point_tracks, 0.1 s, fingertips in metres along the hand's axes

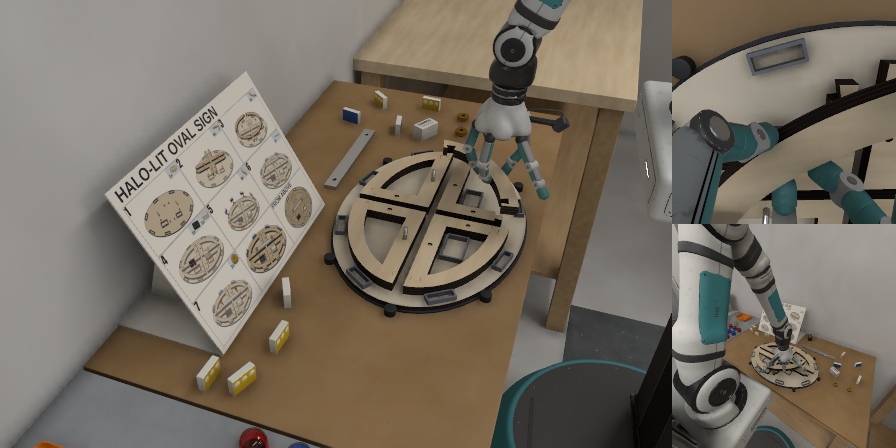R 299 -100 1284, -1 80 59, -97 15 -22, 30, tips 0 -20 146, 113 -36 129, 14 21 146, -14 20 146, -113 -36 129. Base. Camera 786, -1 -80 -60
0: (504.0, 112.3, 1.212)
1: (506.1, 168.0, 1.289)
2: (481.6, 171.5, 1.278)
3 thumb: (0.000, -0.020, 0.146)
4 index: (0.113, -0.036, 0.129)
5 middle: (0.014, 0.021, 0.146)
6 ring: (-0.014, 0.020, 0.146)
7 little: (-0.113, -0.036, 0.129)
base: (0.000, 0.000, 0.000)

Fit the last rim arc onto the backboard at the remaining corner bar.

0: (506.2, 112.4, 1.246)
1: (505.3, 167.5, 1.321)
2: (487.4, 168.6, 1.317)
3 thumb: (0.000, -0.007, 0.139)
5 middle: (0.011, 0.012, 0.142)
6 ring: (-0.010, 0.010, 0.142)
